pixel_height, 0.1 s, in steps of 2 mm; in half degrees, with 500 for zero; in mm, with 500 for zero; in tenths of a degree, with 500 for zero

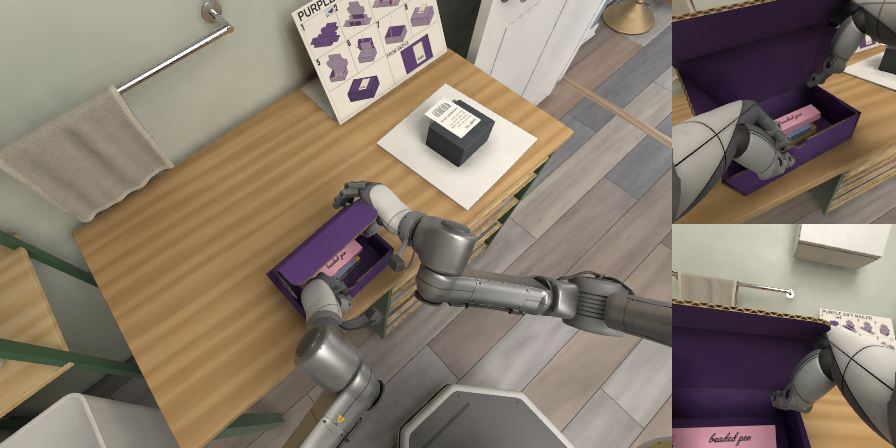R -41 695 363, -64 75 16, -31 -44 84, 40, tips 14 23 134, 25 78 135, 7 78 136, -11 80 132. L -53 767 217, 32 92 23, 58 0 -81, 0, tips 17 -40 134, 24 -54 134, 5 -52 135, -11 -51 131. Base. Camera 1627, -8 89 44, 100 9 0

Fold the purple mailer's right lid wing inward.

R359219466493491501499t500500500i500500500m499500500r500499500 L342294430500500500500t505465482i497516492m501509495r500504498 B500500500
